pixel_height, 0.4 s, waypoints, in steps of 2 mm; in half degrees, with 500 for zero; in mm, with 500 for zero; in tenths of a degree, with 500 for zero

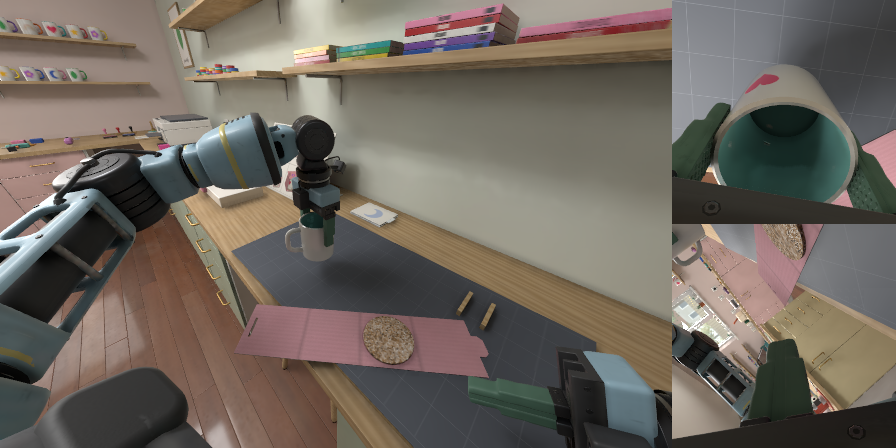R 168 302 120, -84 36 40, 15 87 -47, 0. L -44 288 435, 0 100 1, 62 1 -78, 79. Base. Camera 1264, 0 52 85, 100 0 0

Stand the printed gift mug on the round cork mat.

R480390481 L327243488500554500485 B500500500
